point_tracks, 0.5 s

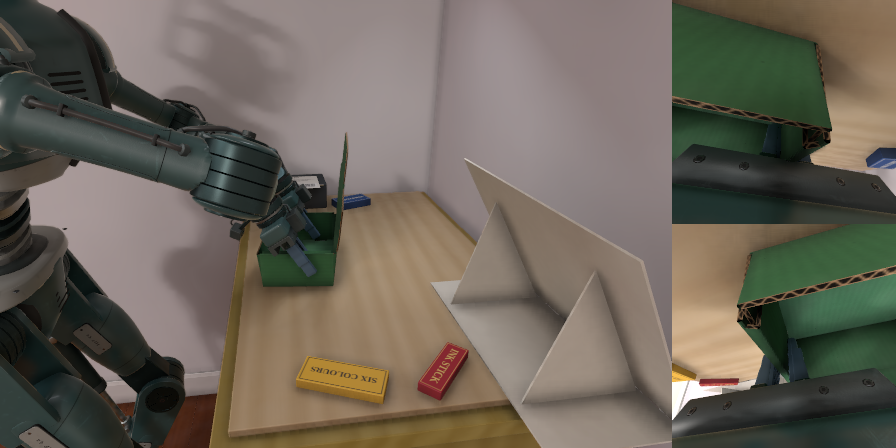R -52 84 838, 54 78 32, 0 -38 92, 12. L -52 19 1038, 55 77 32, 1 -39 92, 9. Base. Camera 1237, 0 -92 -39
0: (272.4, 217.9, 0.800)
1: (308.2, 269.6, 0.823)
2: (309.1, 261.9, 0.853)
10: (284.3, 191.6, 0.999)
11: (313.7, 228.5, 1.051)
12: (313.1, 233.4, 1.025)
base: (0.000, 0.000, 0.000)

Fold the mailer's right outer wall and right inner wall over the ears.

0: (272.5, 226.0, 0.805)
1: (308.8, 276.2, 0.830)
2: (309.6, 269.6, 0.855)
10: (282.3, 196.1, 1.002)
11: (313.4, 232.0, 1.051)
12: (312.7, 236.5, 1.027)
